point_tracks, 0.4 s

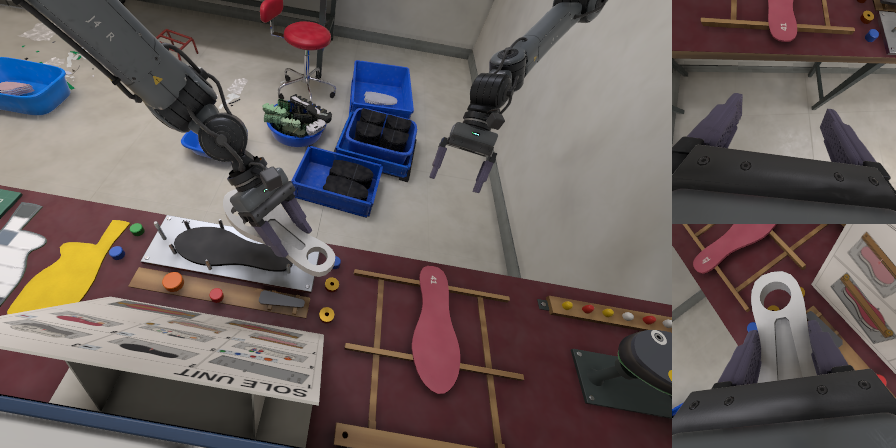R -81 27 603, 45 79 41, -60 61 -51, 56. L 280 -102 768, -31 93 18, -94 -33 11, 94. Base. Camera 646, 10 -58 -81
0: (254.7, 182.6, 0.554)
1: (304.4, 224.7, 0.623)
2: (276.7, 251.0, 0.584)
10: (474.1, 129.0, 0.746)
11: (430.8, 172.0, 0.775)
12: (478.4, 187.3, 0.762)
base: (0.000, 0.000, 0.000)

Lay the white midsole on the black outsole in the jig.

0: (215.5, 181.9, 0.547)
1: (271.1, 215.3, 0.629)
2: (254.7, 242.1, 0.591)
10: (473.9, 129.0, 0.747)
11: (430.6, 171.9, 0.775)
12: (478.2, 187.3, 0.762)
